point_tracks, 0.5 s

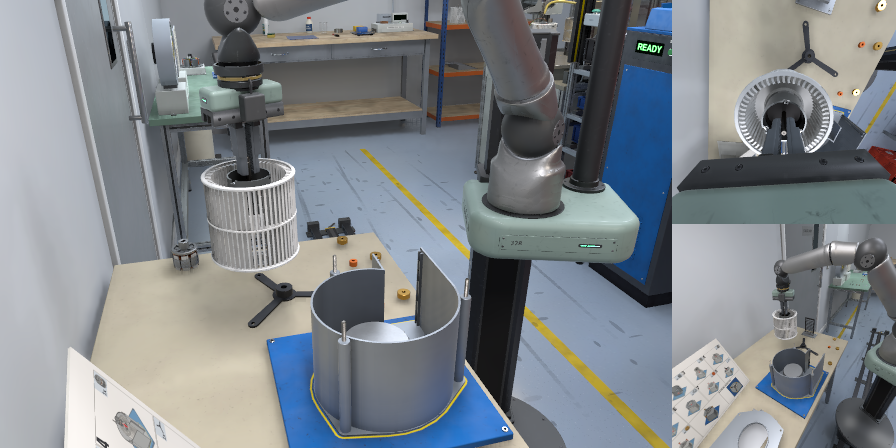R -134 -89 829, 2 91 42, 83 -25 50, 8. Base. Camera 586, -2 -91 -42
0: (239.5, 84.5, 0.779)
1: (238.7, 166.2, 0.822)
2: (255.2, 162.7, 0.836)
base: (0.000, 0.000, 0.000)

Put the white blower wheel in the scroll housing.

0: (300.4, 63.7, 0.704)
1: (299.0, 154.5, 0.748)
2: (309.6, 151.2, 0.761)
